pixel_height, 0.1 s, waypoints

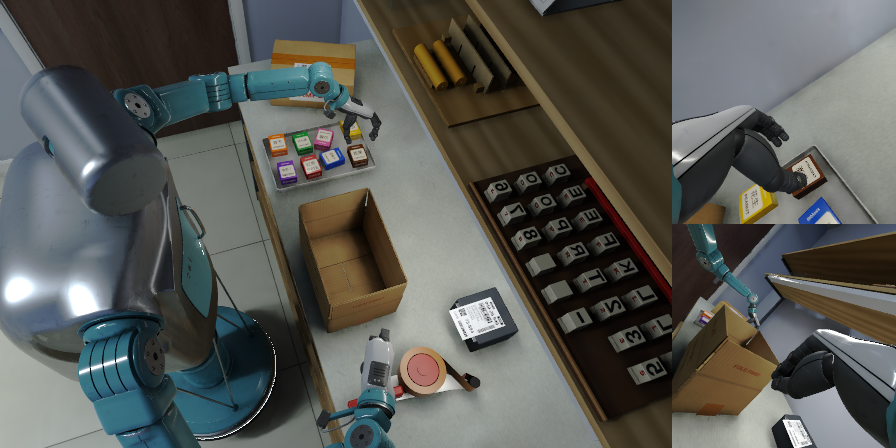R 117 929 252, 12 82 56, 18 -57 80, 0, tips 15 41 124, 21 51 126, 5 49 125. L 115 1056 883, 7 97 -25, -96 0 -26, 55, tips 15 -12 124, 21 -82 126, 4 -82 125. Base. Camera 1161, 4 87 49, 100 -4 0

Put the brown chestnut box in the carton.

R375342232499501500500t500502499i500498499m499499500 L360137104500501499501t500500500i500500500m500500500 B500500500
